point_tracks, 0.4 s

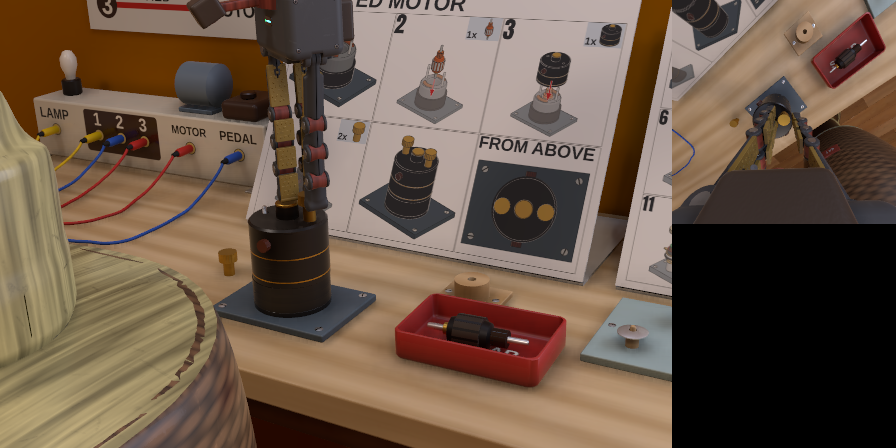R -26 -38 878, 5 93 35, 38 31 -87, 26. Camera 411, -5 -93 -36
0: (298.4, 51.4, 0.836)
1: (297.9, 174.9, 0.898)
2: (315.7, 188.5, 0.858)

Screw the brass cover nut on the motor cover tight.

0: (297.9, 50.7, 0.835)
1: (282.0, 180.9, 0.882)
2: (331.1, 181.1, 0.874)
